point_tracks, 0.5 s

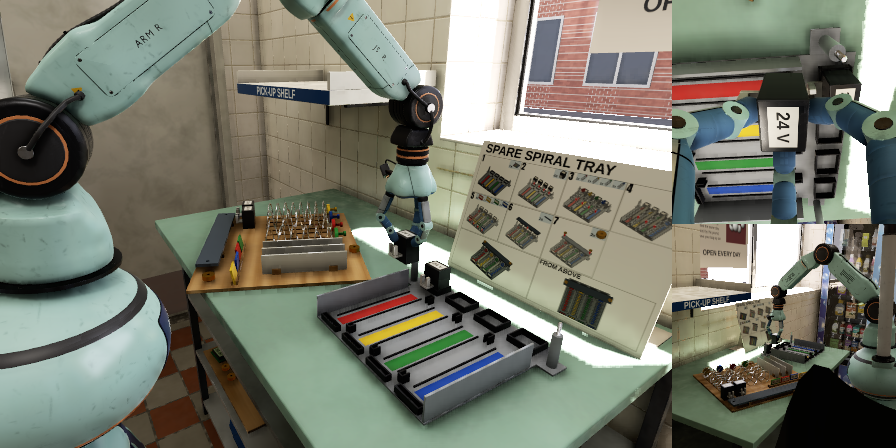R 143 24 838, 1 93 36, 100 1 -6, 33, tips 0 -26 145, 21 12 145, -20 12 145. Base. Camera 451, 0 -94 -35
0: (410.2, 176.7, 0.795)
1: (393.6, 235.1, 0.840)
2: (420.4, 235.4, 0.837)
3: (0.000, -0.026, 0.145)
4: (0.021, 0.012, 0.145)
5: (-0.020, 0.012, 0.145)
base: (0.000, 0.000, 0.000)

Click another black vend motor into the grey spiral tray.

0: (464.9, 194.8, 0.750)
1: (448.8, 256.0, 0.792)
2: (469.0, 255.6, 0.793)
3: (0.000, -0.002, 0.133)
4: (-0.007, -0.009, 0.125)
5: (0.006, -0.004, 0.128)
